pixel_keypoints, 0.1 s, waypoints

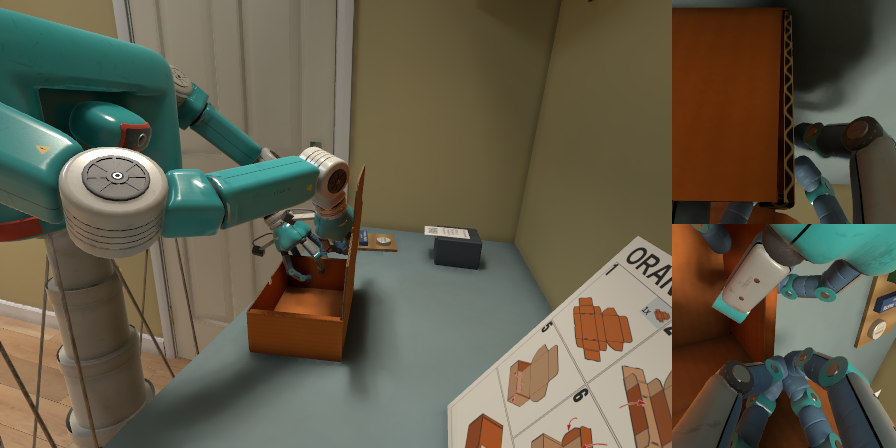R 12 49 721, 16 62 77, 73 -60 33, 0, tips 0 -5 123, 9 0 124, 0 6 124, -8 0 125. L -43 102 755, 56 81 16, -48 16 86, 21, tips 0 16 120, 24 0 121, 0 -18 120, -16 0 119. Base. Camera 373, 2 -95 -30

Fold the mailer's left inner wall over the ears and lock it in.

R495478501501539500508530500t500505497i493500497m500493496r508500496 L448502501475568504485567496t500500500i500500500m500500500r500500500 B500500500
